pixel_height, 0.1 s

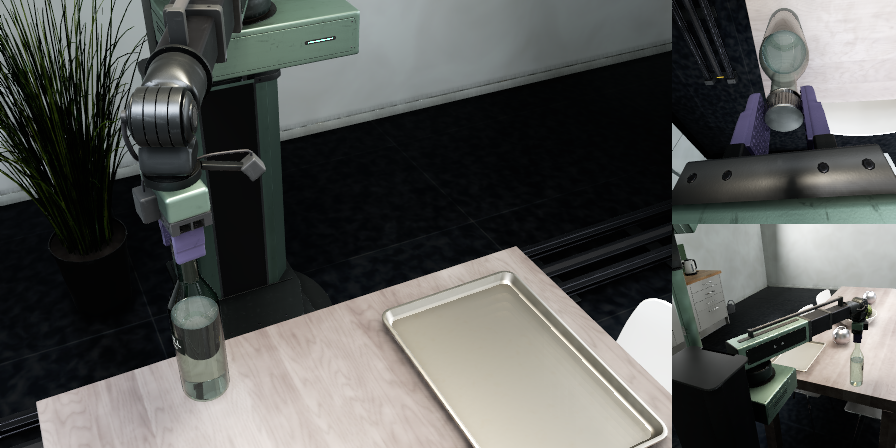R -193 585 717, 0 100 0, 52 0 -85, 32. Camera 867, 0 61 79, 100 -1 0

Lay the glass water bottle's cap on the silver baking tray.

R183241282499451500490
